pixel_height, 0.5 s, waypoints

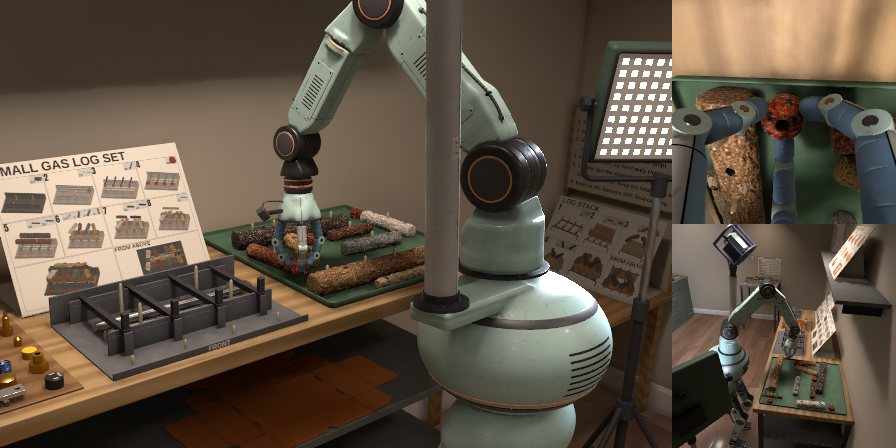R -59 578 1576, 4 99 -11, -16 11 98, 29, tips 0 -23 146, 20 11 146, -19 11 146. Base. Camera 636, 1 30 95, 100 -3 0

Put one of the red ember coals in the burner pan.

R239254124500466500486t500507497i491494496m508494496
